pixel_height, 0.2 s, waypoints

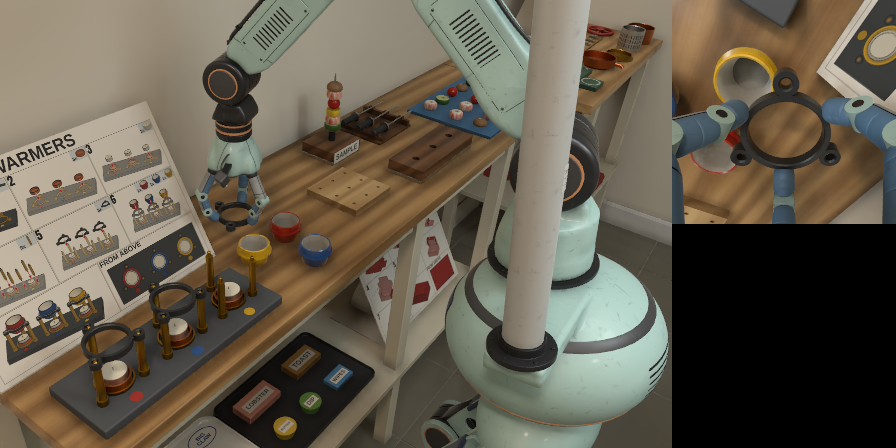R -142 643 992, 0 100 0, -81 0 59, 61, tips 0 -37 146, 34 19 146, -35 20 146. Base. Camera 737, 3 55 83, 100 -6 0

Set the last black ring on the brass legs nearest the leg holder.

R233215116499500500485t500507499i491495498m509494498 B500500500
